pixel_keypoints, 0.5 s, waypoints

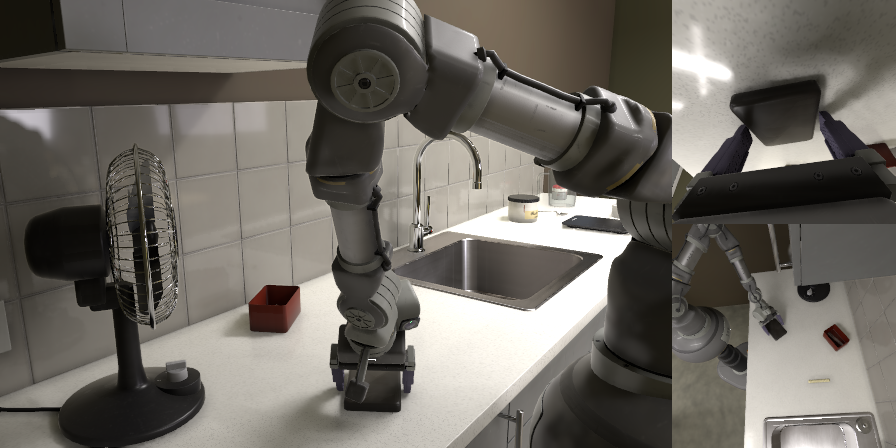R 59 247 879, 7 69 72, -99 0 10, 94. Camera 1365, -2 -97 -22

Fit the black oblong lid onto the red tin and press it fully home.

R533669500565732501507730499
